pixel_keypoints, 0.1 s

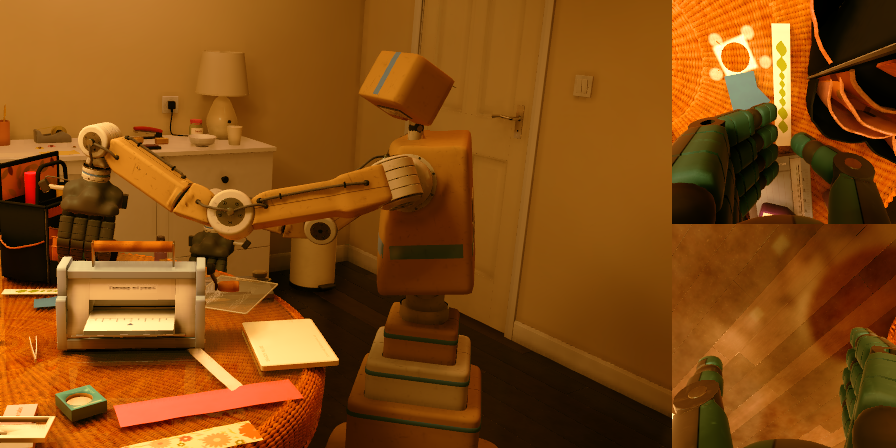R -376 191 2297, -6 97 25, -19 24 -95, 156, tips 0 -96 181, 43 93 184, 14 93 184, -14 93 184, -43 93 184. L -562 68 1688, -22 94 27, -17 -31 93, 16, tips 0 23 180, 43 -19 184, 14 -19 184, -14 -19 184, -43 -19 184. Camera 1362, 6 -97 -25

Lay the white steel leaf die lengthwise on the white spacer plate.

R377536500386578500367606500 L256475501252546501249554501t500500500i500500500m500500500r500500500l500500500
